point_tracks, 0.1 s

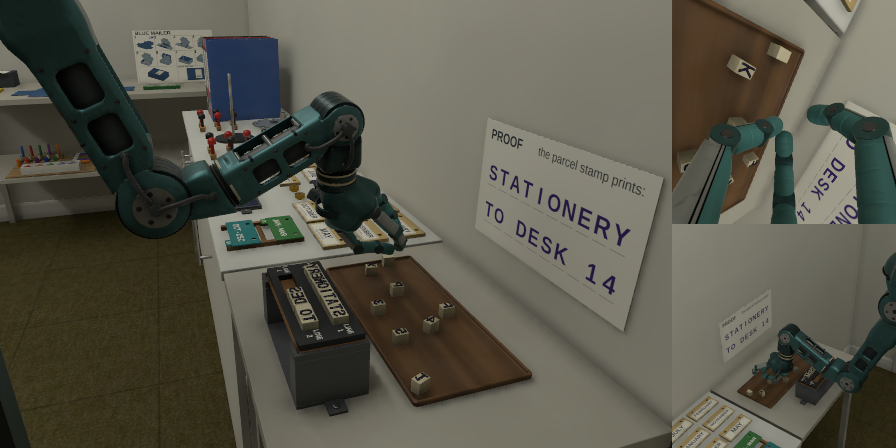R 94 31 851, 63 56 53, 74 -65 -19, 20, tips 0 -10 152, 30 17 153, -9 5 152. Base. Camera 1173, 0 -92 -39
0: (346.5, 199.1, 0.787)
1: (382.4, 249.5, 0.855)
2: (400.8, 233.9, 0.847)
3: (0.000, -0.010, 0.152)
4: (0.030, 0.017, 0.153)
5: (-0.009, 0.005, 0.152)
base: (0.000, 0.000, 0.000)

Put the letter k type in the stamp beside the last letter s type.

0: (348.8, 194.7, 0.808)
1: (375.1, 248.3, 0.878)
2: (396.2, 241.2, 0.860)
3: (0.000, -0.011, 0.152)
5: (-0.008, 0.005, 0.153)
